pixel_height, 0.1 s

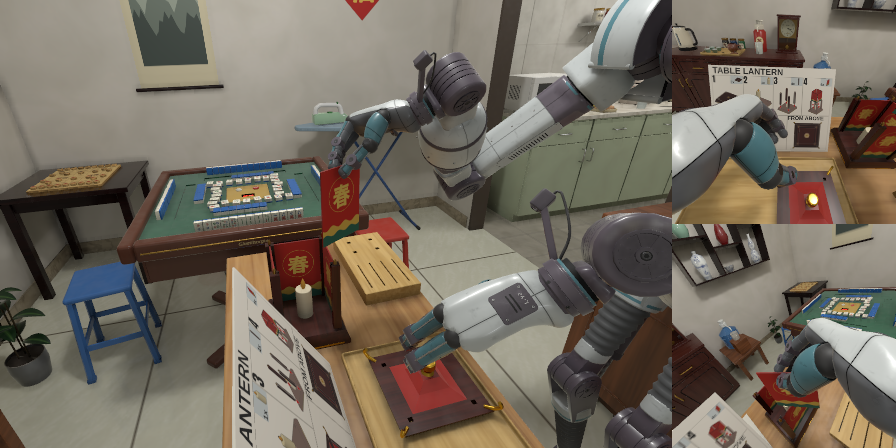R 7 203 664, -55 70 -46, -64 1 77, 0, tips 21 49 153, 34 67 155, 9 70 154. L 131 368 382, -27 84 47, 87 1 49, 57, tips 22 -20 153, 30 -97 154, 5 -97 154. Camera 576, -1 44 90, 100 3 0

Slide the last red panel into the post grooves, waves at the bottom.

R330171372500519500501t501507498i499496498m499496499 L435336208500500500501t500500500i500500500
